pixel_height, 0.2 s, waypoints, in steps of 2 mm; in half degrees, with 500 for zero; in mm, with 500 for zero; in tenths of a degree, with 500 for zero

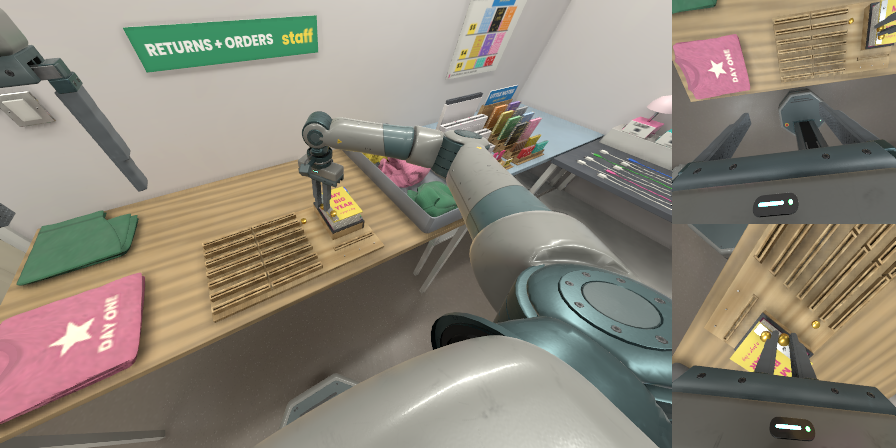R -44 522 545, 0 100 0, -86 0 51, 21. L -325 184 209, 0 100 0, 89 0 46, 128. Base. Camera 1463, 0 75 66, 100 0 0

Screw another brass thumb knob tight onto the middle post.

R325200470500477500494 L071194640 B500500500
